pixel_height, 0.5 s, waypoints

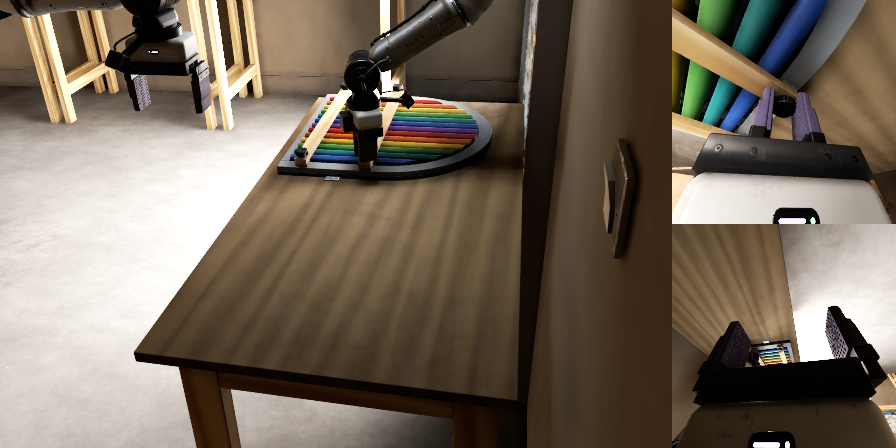R -279 371 1042, 0 100 0, -97 0 24, 94. L 28 611 1338, 0 100 0, 24 0 -97, 25. Base. Camera 669, -3 50 86, 100 6 0

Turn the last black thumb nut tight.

R171100298 L365151058500627500490
